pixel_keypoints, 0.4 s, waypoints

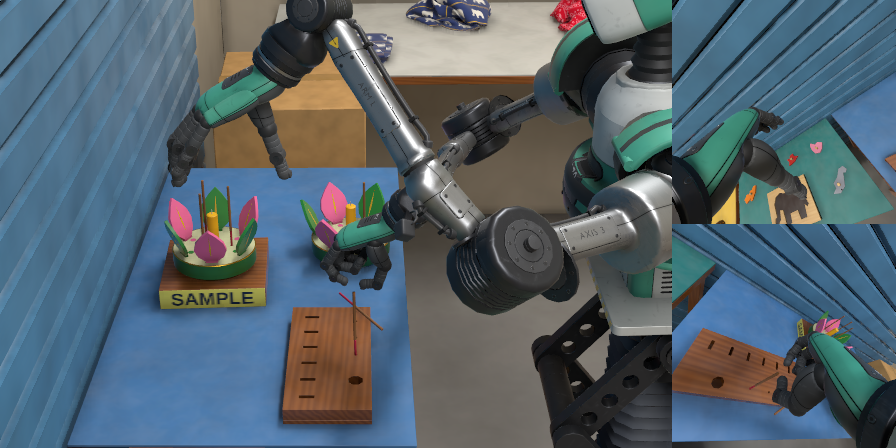R 28 100 1699, -7 87 49, -96 -19 22, 7, tips 17 31 106, 18 63 108, 6 43 74, -10 40 66, -21 39 60. L -120 -63 1253, 1 88 47, 100 1 -3, 96, tips 15 12 123, 21 -106 124, 4 -106 125, -13 -107 122, -28 -104 102. Base. Camera 1831, -1 -89 -47

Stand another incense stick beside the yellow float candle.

R522526510524626509508621509t500500500i500500500m500500500r500500500l500500499 L391271500 B500500500
